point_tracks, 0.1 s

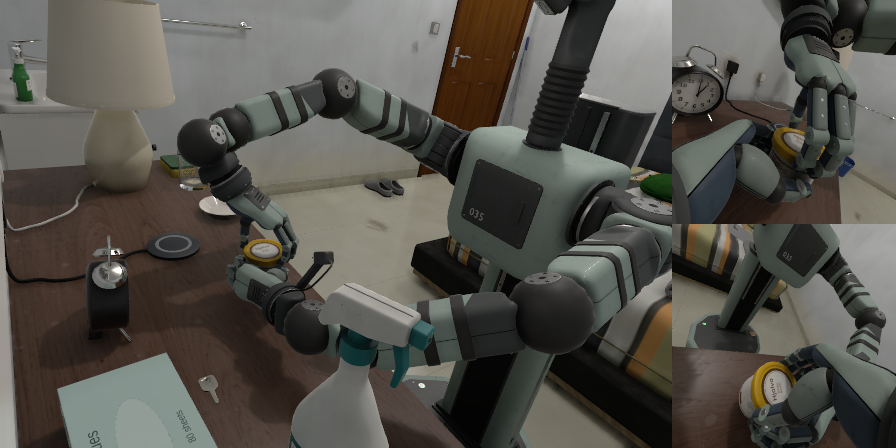R -118 40 752, -11 82 56, 97 21 -11, 63, tips 13 2 105, 18 77 106, 3 78 105, -11 74 102. L -122 71 760, 2 -18 98, 97 22 2, 55, tips 12 -6 104, 16 -74 105, 2 -73 106, -10 -71 102. Camera 1281, 14 -89 -44
0: (266.7, 184.3, 0.686)
1: (241.4, 241.4, 0.757)
2: (288.7, 251.9, 0.748)
3: (0.013, 0.002, 0.105)
4: (0.018, 0.077, 0.106)
5: (0.003, 0.078, 0.105)
6: (-0.011, 0.074, 0.102)
10: (248.0, 287.5, 0.642)
11: (284.3, 269.6, 0.761)
12: (241.2, 259.8, 0.759)
13: (0.012, -0.006, 0.104)
14: (0.016, -0.074, 0.105)
15: (0.002, -0.073, 0.106)
16: (-0.010, -0.071, 0.102)

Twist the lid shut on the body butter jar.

0: (265.5, 183.9, 0.686)
1: (248.7, 240.1, 0.763)
2: (282.8, 253.4, 0.741)
3: (0.016, 0.047, 0.095)
4: (0.017, 0.051, 0.103)
5: (0.004, 0.062, 0.103)
6: (-0.010, 0.067, 0.102)
10: (248.0, 287.2, 0.642)
11: (279.8, 268.3, 0.761)
12: (245.3, 260.5, 0.759)
13: (0.016, -0.052, 0.089)
14: (0.017, -0.044, 0.100)
15: (0.003, -0.057, 0.102)
16: (-0.009, -0.066, 0.102)
